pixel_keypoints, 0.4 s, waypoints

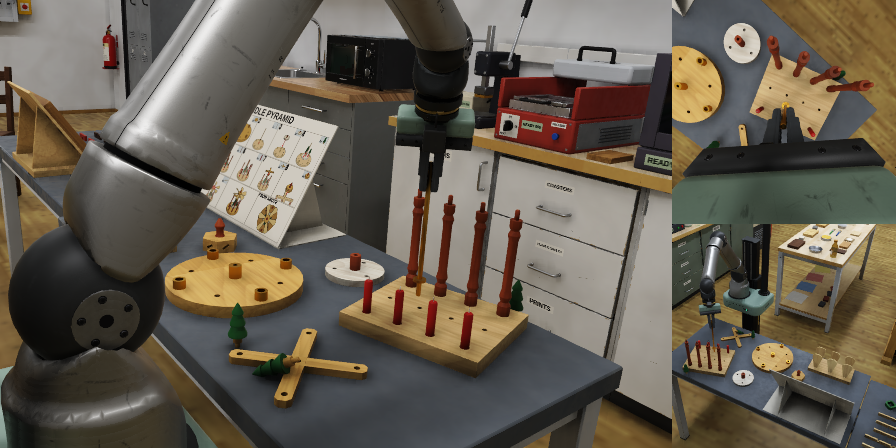R 146 -65 991, 0 81 58, 99 9 -12, 7. Base. Camera 494, 5 -95 -31

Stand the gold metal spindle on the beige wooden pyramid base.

R508306549501407545513408546
